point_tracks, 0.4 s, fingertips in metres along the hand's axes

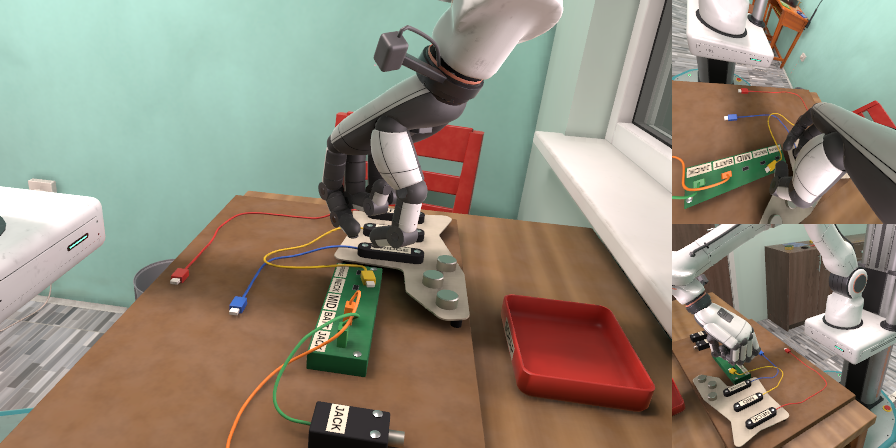R 35 21 619, -3 96 28, -61 -24 76, 11, tips 25 44 155, 25 90 157, 9 62 105, -14 57 94, -31 55 85. Base. Camera 1106, 6 -92 -40
0: (371.4, 135.1, 0.586)
1: (375.4, 245.7, 0.607)
2: (357.5, 238.4, 0.630)
3 thumb: (0.025, 0.044, 0.155)
4 index: (0.025, 0.090, 0.157)
5 middle: (0.009, 0.062, 0.105)
6 ring: (-0.014, 0.057, 0.094)
7 little: (-0.031, 0.055, 0.085)
base: (0.000, 0.000, 0.000)

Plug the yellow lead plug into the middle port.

0: (378.5, 139.0, 0.596)
1: (378.1, 249.0, 0.609)
2: (355.3, 243.1, 0.627)
4 index: (0.025, 0.090, 0.156)
7 little: (-0.030, 0.055, 0.085)
